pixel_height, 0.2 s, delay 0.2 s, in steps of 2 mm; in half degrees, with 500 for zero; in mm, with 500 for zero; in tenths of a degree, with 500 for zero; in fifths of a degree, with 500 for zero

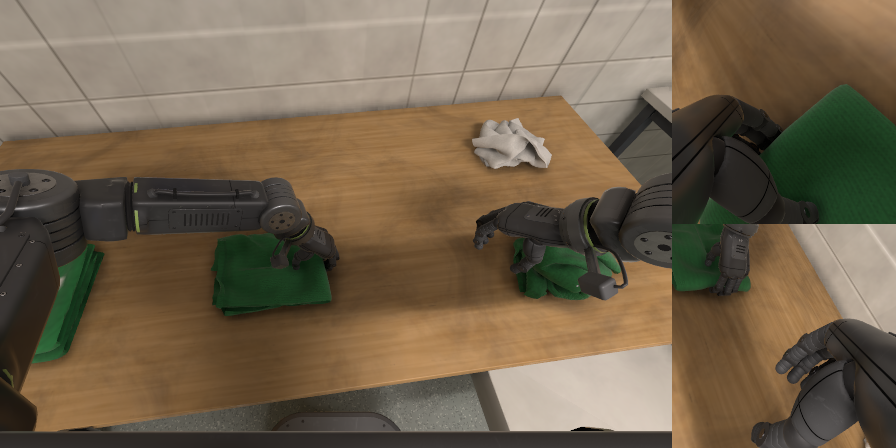R 242 422 239, 0 100 0, -66 0 75, 44, tips 12 11 104, 18 68 105, 3 68 105, -11 68 102, -23 70 92. L -51 603 313, -28 96 -4, -95 -29 -14, 47, tips 12 -8 104, 17 -68 105, 3 -68 105, -11 -68 102, -23 -67 94. Base. Head 0 55. Camera 1423, 0 82 57, 100 0 0

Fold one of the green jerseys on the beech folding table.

R497253501500500500501t500500500m500499500r500499500l500500500 L309266409500500503456t503465491i500520496m500511498r500508500l500506498
